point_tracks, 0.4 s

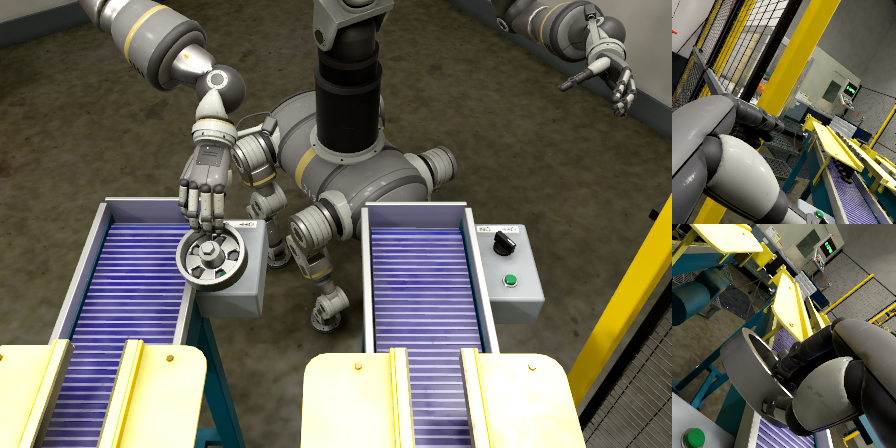R -177 0 893, -10 91 41, -1 41 -91, 4, tips 14 32 104, 20 49 106, 6 49 107, -10 56 102, -23 44 92. L 423 -217 1013, -75 60 -28, -58 -38 72, 81, tips 13 10 103, 18 -89 104, 3 -89 105, -11 -90 102, -24 -88 86. Camera 770, 0 -67 -74
0: (215.4, 144.6, 0.844)
1: (215.6, 219.8, 0.904)
2: (212.4, 226.6, 0.882)
3: (0.014, 0.032, 0.104)
4: (0.020, 0.049, 0.106)
5: (0.006, 0.049, 0.107)
6: (-0.010, 0.056, 0.102)
7: (-0.023, 0.044, 0.092)
10: (633.1, 54.9, 1.047)
11: (563.5, 85.8, 1.049)
12: (616.7, 99.5, 0.977)
13: (0.013, 0.010, 0.103)
14: (0.018, -0.089, 0.104)
15: (0.003, -0.089, 0.105)
16: (-0.011, -0.090, 0.102)
17: (-0.024, -0.088, 0.086)

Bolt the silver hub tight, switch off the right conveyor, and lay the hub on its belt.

0: (152.8, 146.4, 0.848)
1: (154.3, 221.6, 0.905)
2: (149.2, 227.0, 0.887)
3: (0.016, 0.061, 0.088)
4: (0.016, 0.029, 0.096)
5: (0.004, 0.036, 0.099)
6: (-0.009, 0.050, 0.100)
10: (633.2, 54.9, 1.048)
11: (563.6, 85.7, 1.050)
12: (616.8, 99.5, 0.977)
